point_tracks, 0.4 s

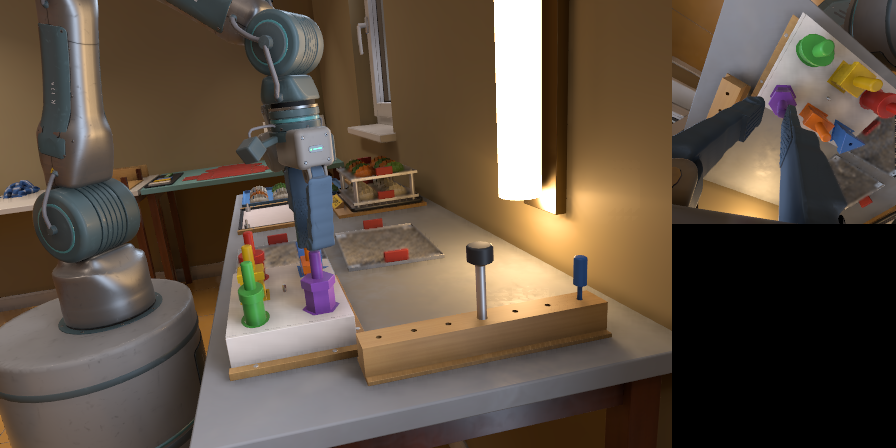R -35 19 641, 11 96 26, -42 -20 89, 25. Base. Camera 336, -11 -96 -26
0: (297.8, 148.7, 0.609)
1: (315.9, 241.1, 0.621)
2: (303.4, 233.7, 0.661)
base: (0.000, 0.000, 0.000)

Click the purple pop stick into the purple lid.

0: (301.2, 164.0, 0.606)
1: (319.9, 256.4, 0.618)
2: (307.2, 247.9, 0.658)
